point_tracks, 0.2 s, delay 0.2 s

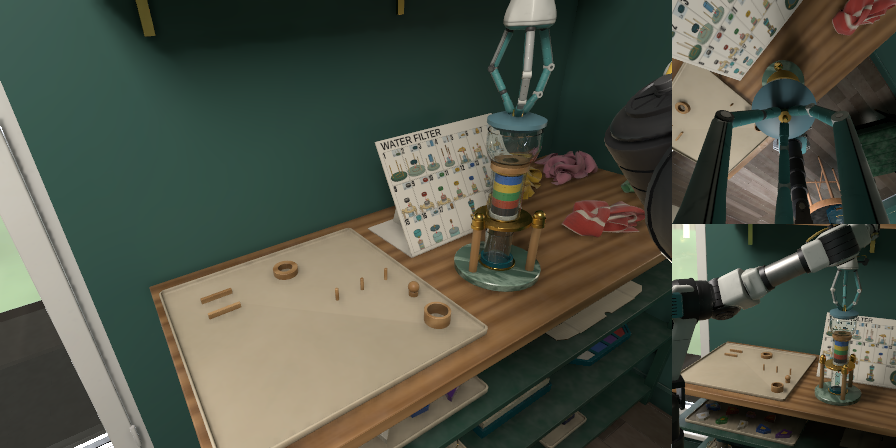R 354 -224 810, 7 88 46, 71 28 -65, 14, tips 0 -12 199, 12 7 199, -13 8 199. Base. Camera 575, -6 -88 -47
0: (525.3, 41.2, 0.754)
1: (507.9, 107.2, 0.821)
2: (525.4, 109.0, 0.799)
3: (0.000, -0.012, 0.199)
4: (0.012, 0.007, 0.199)
5: (-0.013, 0.008, 0.199)
base: (0.000, 0.000, 0.000)

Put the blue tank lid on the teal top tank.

0: (524.5, 46.6, 0.758)
1: (511.0, 112.2, 0.820)
2: (521.2, 113.3, 0.807)
3: (0.000, 0.000, 0.195)
4: (-0.005, -0.002, 0.192)
5: (0.004, -0.002, 0.192)
